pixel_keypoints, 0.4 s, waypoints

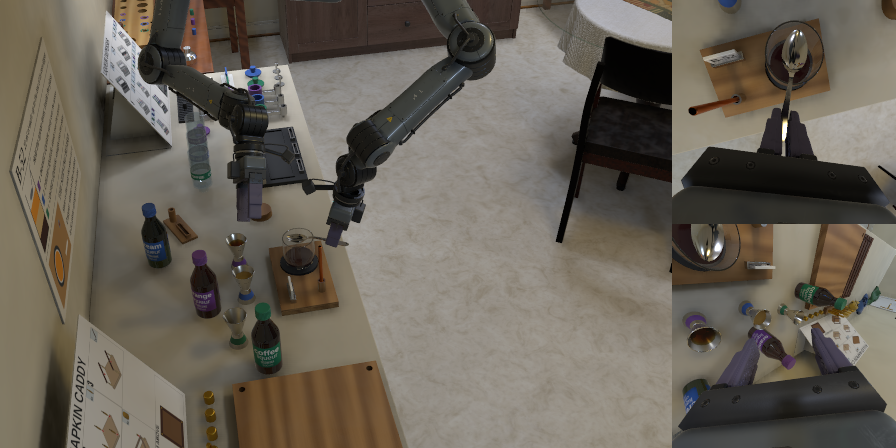R -190 -20 1711, 0 100 -8, 38 -8 -92, 74. L -6 32 1792, -23 72 65, 23 -61 76, 11. Base. Camera 1251, -3 -78 -62

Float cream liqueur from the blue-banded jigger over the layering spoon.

R412437524394517500428511525 L509462500497515498496524502 B500500500
